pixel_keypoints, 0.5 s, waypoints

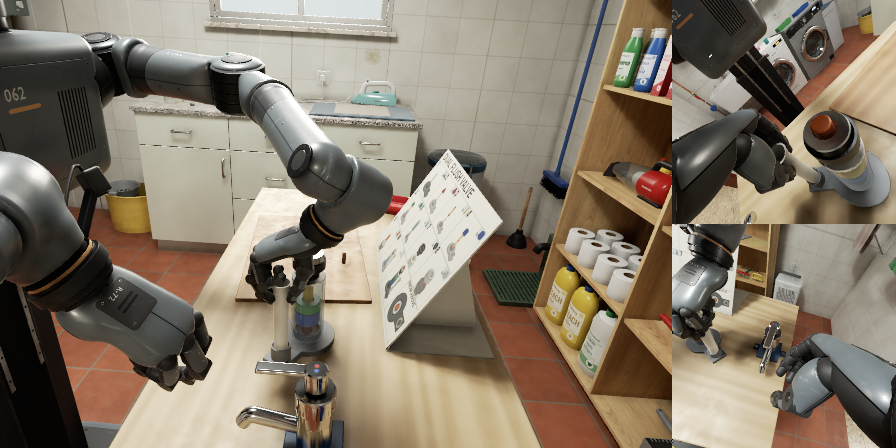R -180 141 459, -17 67 72, 95 32 -7, 22, tips 17 28 124, 25 66 125, 6 66 125, -13 40 67. L -85 107 664, -8 90 44, 97 17 -17, 14, tips 16 -31 123, 25 -62 125, 6 -61 123, -14 -43 56. Base. Camera 520, 5 -91 -42

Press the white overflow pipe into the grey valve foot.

R317602500313683501352705500t500500500i500501500m500500500r500500500 L447513510451616511439612508t505467486i498521492m500515493r500501501 B500500500
